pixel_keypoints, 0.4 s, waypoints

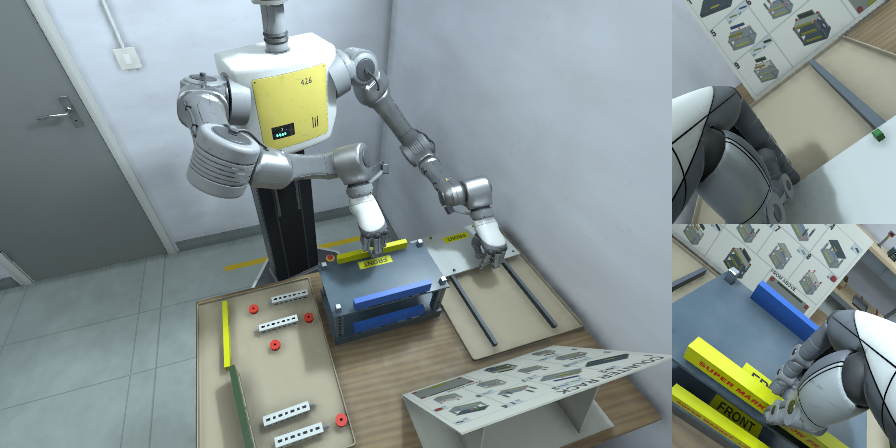R 97 60 913, 2 71 70, 34 66 -67, 8, tips 16 38 136, 23 63 137, 7 62 137, -11 43 71. L 441 129 1044, 8 83 55, -26 -51 82, 0, tips 22 -47 87, 19 -48 133, 7 -47 81, -11 -43 72. Base. Camera 871, -2 -71 -71

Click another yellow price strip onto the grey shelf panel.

R539487507534531503537539509t508536485i498480492m499486494r500500500 L651514500643559500647565500t500499500i499498501m500500500r500500500 B500500500
